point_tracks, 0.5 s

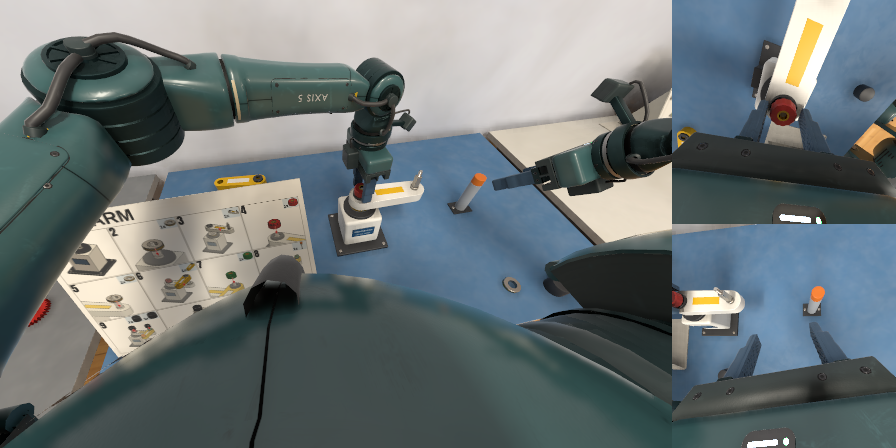R 339 -86 420, -22 3 97, 92 -32 22, 69. L 58 -78 498, -1 58 82, 30 78 -55, 44. Base. Head -12 54. Camera 528, 0 -58 -81
0: (605.3, 156.2, 0.303)
1: (497.8, 183.7, 0.410)
2: (532.8, 170.6, 0.430)
10: (368.2, 140.3, 0.400)
11: (366.6, 198.1, 0.480)
12: (356.2, 178.2, 0.515)
base: (0.000, 0.000, 0.000)
head: (-0.202, 0.948)

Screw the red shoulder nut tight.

0: (605.3, 156.1, 0.303)
1: (497.8, 183.7, 0.410)
2: (532.8, 170.5, 0.430)
10: (367.5, 140.4, 0.400)
11: (375.3, 190.0, 0.494)
12: (346.7, 185.9, 0.501)
